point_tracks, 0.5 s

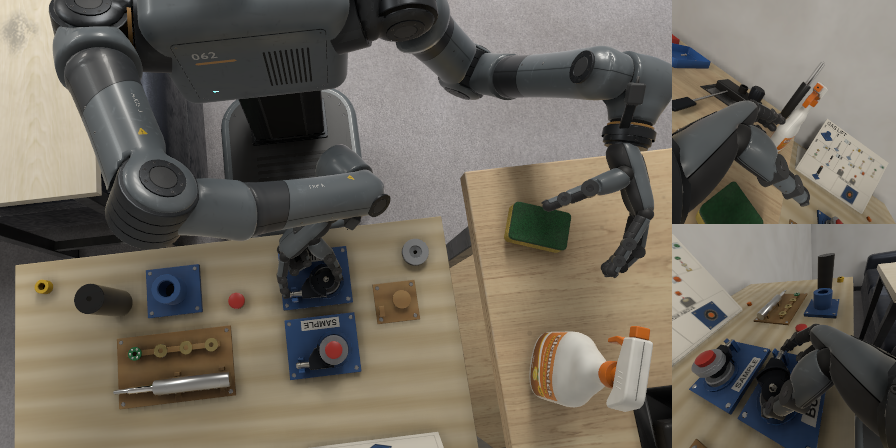R -46 104 979, 22 81 55, -97 24 3, 56, tips 17 -2 124, 28 95 125, 6 45 63, -14 43 56. L 339 16 738, -72 67 20, -65 -74 16, 96, tips 17 13 122, 29 -106 124, 6 -107 125, -18 -107 121. Camera 1013, 0 -20 -98
0: (292.6, 227.2, 0.914)
1: (330.0, 275.1, 0.978)
2: (289.7, 285.1, 0.980)
3: (0.017, -0.002, 0.124)
4: (0.028, 0.095, 0.125)
5: (0.006, 0.045, 0.063)
6: (-0.014, 0.043, 0.056)
10: (654.6, 174.6, 0.714)
11: (551.6, 203.2, 0.747)
12: (612.5, 266.3, 0.728)
13: (0.017, 0.013, 0.122)
14: (0.029, -0.106, 0.124)
15: (0.006, -0.107, 0.125)
16: (-0.018, -0.107, 0.121)

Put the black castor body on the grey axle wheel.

0: (292.6, 227.2, 0.913)
1: (331.1, 274.8, 0.977)
2: (288.8, 285.4, 0.979)
3: (0.017, -0.005, 0.124)
4: (0.028, 0.098, 0.125)
6: (-0.013, 0.043, 0.056)
10: (654.6, 174.6, 0.714)
11: (551.6, 203.3, 0.747)
12: (612.5, 266.4, 0.729)
